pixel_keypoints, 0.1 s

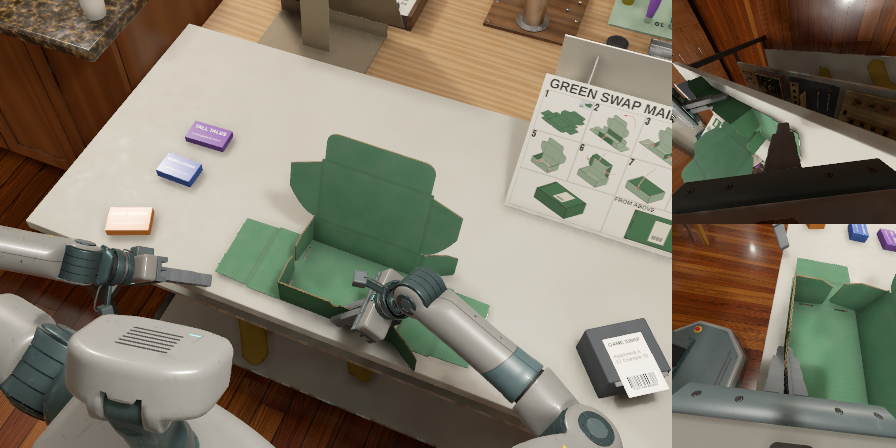R 7 186 1435, -52 27 81, 40 -76 51, 3. L -265 113 1467, 75 17 64, -66 13 74, 0. Base. Camera 1299, -1 -58 -82

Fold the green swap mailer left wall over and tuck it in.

R539625498501643499505633496 L311578503363583505368583504 B500500500
